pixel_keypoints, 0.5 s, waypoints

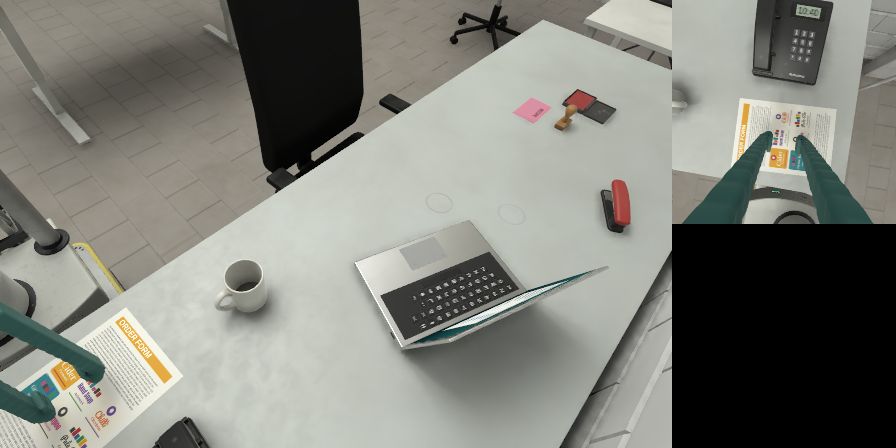R -472 284 677, -3 60 80, -68 57 -46, 60. Camera 1535, 4 -61 -79

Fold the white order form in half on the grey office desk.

R189709507251716506206769506
